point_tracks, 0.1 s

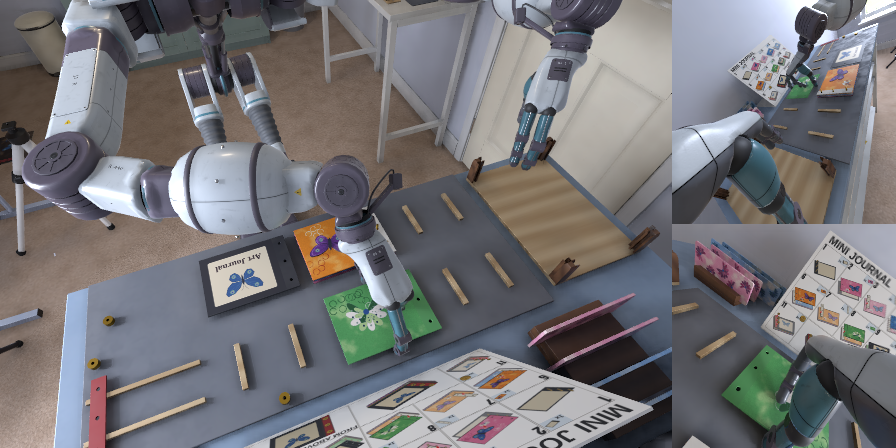R 87 148 670, 3 60 80, 44 71 -55, 77, tips 21 -3 153, 29 47 140, 5 141 153. L 390 -182 760, 3 60 80, 34 -76 56, 119, tips 22 14 152, 30 -130 154, 6 -130 154. Base. Camera 1449, -3 -60 -80
0: (387.8, 270.7, 0.574)
1: (369.1, 282.3, 0.696)
2: (396.0, 325.8, 0.643)
3: (0.021, -0.003, 0.153)
4: (0.029, 0.047, 0.140)
5: (0.005, 0.141, 0.153)
10: (546.1, 84.5, 0.664)
11: (522.5, 116.7, 0.799)
12: (519.1, 158.2, 0.721)
13: (0.022, 0.014, 0.152)
14: (0.030, -0.130, 0.154)
15: (0.006, -0.130, 0.154)
base: (0.000, 0.000, 0.000)

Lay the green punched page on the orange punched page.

0: (387.4, 271.3, 0.575)
1: (370.5, 286.0, 0.693)
2: (393.3, 322.7, 0.648)
3: (0.015, 0.013, 0.154)
4: (0.029, 0.048, 0.141)
5: (0.008, 0.122, 0.157)
10: (546.2, 85.0, 0.664)
11: (522.7, 117.0, 0.799)
12: (519.2, 158.6, 0.721)
